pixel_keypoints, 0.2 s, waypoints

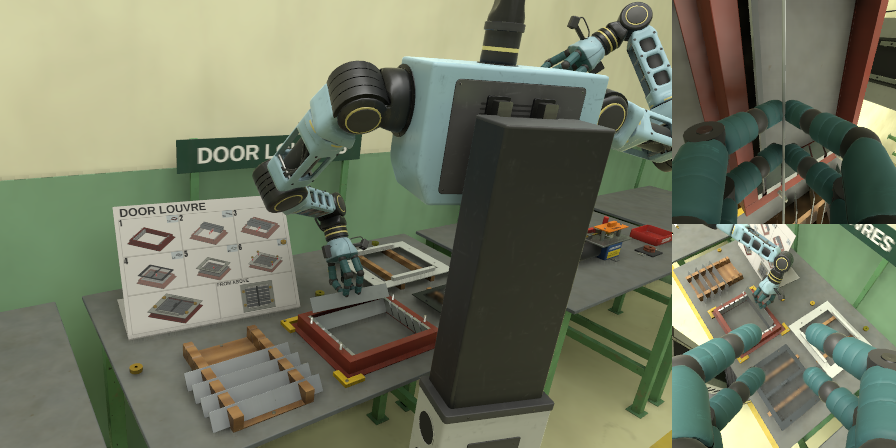R 497 -339 1218, -81 55 21, 1 -35 94, 30, tips 19 -23 131, 19 23 131, -19 23 131, -19 -23 131. L 36 168 1291, 23 95 -19, 51 -29 -81, 0, tips 19 6 130, 19 -6 130, -19 -6 130, -19 6 130. Base. Camera 685, 9 -93 -35

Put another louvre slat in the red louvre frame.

R754239500711287497703284503t500500500i500501501m500501501r500499501 L503534498517601496512604501t500482489i500527482m500527481r500473483 B500500499
